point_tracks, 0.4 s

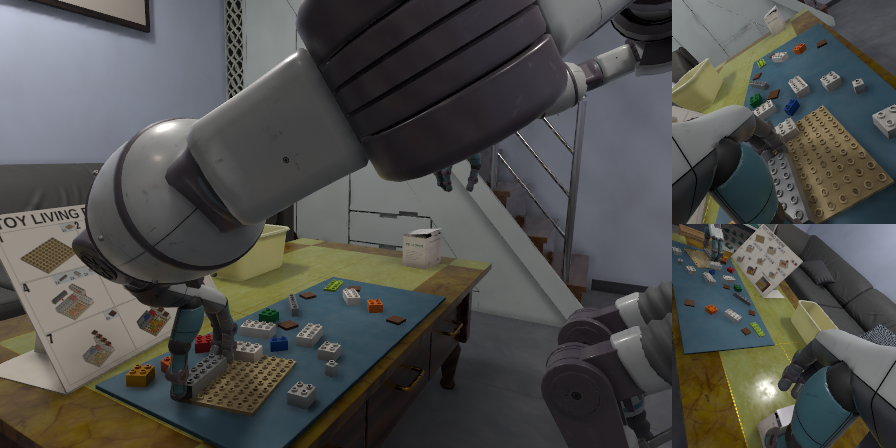R 377 -119 1340, -2 99 16, -98 2 -20, 50, tips 22 23 153, 30 93 155, 6 93 154. L -208 221 676, 0 99 17, -30 16 -94, 91, tips 22 -1 154, 34 -112 155, 9 -112 154. Camera 369, 1 -99 -16
0: (460.4, 144.7, 1.321)
1: (468.4, 184.4, 1.347)
2: (447.3, 184.3, 1.333)
3: (0.022, 0.023, 0.153)
4: (0.030, 0.093, 0.155)
5: (0.006, 0.093, 0.154)
10: (197.2, 291.2, 0.656)
11: (178.1, 383.7, 0.624)
12: (220.6, 349.9, 0.729)
13: (0.022, -0.001, 0.154)
14: (0.034, -0.112, 0.155)
15: (0.009, -0.112, 0.154)

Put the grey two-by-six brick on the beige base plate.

0: (460.2, 144.6, 1.320)
1: (468.2, 184.3, 1.346)
2: (447.2, 184.3, 1.333)
10: (197.2, 290.9, 0.656)
11: (177.5, 383.9, 0.622)
12: (221.1, 349.2, 0.730)
13: (0.022, 0.002, 0.153)
14: (0.034, -0.113, 0.155)
15: (0.009, -0.114, 0.154)
